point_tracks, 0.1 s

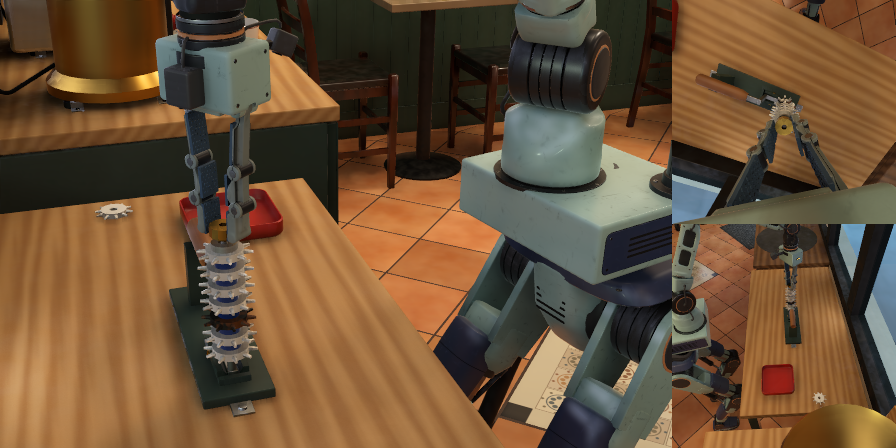R -116 -9 937, 1 90 43, 81 24 -53, 27. Base. Camera 592, 0 -91 -42
0: (214.8, 101.7, 0.886)
1: (205.3, 208.8, 0.949)
2: (239.6, 219.7, 0.924)
base: (0.000, 0.000, 0.000)

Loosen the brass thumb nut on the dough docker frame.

0: (214.2, 101.8, 0.886)
1: (212.6, 212.9, 0.940)
2: (230.2, 215.5, 0.934)
